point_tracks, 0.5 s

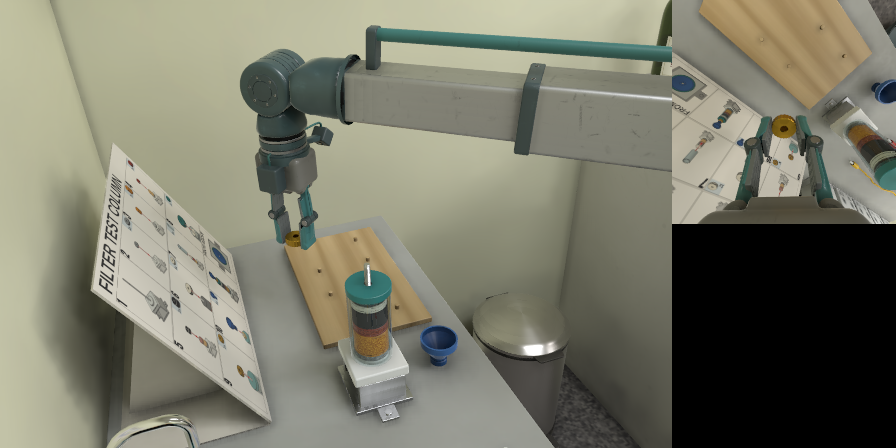R -60 15 843, 7 86 51, 87 20 -46, 30. Camera 600, -8 -86 -51
0: (284.7, 158.7, 0.781)
1: (280.5, 229.7, 0.854)
2: (308.7, 236.7, 0.831)

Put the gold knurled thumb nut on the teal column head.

0: (313.4, 138.4, 0.691)
1: (308.2, 224.0, 0.754)
2: (336.8, 223.3, 0.750)
